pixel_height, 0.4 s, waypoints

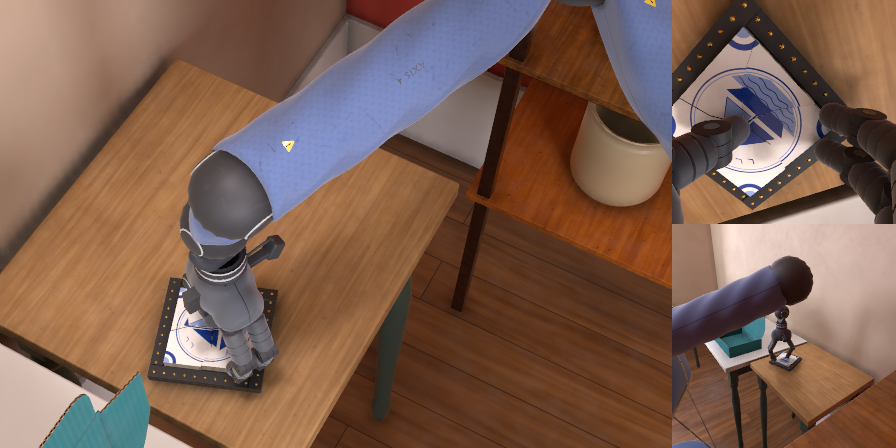R -106 1259 635, -1 100 0, 59 0 -81, 52, tips 0 -38 177, 15 36 178, -15 36 178. Base. Camera 1311, 2 84 54, 100 -2 0

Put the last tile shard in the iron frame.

R226329068500500501519t500488500i500513500m500513500 B500500500
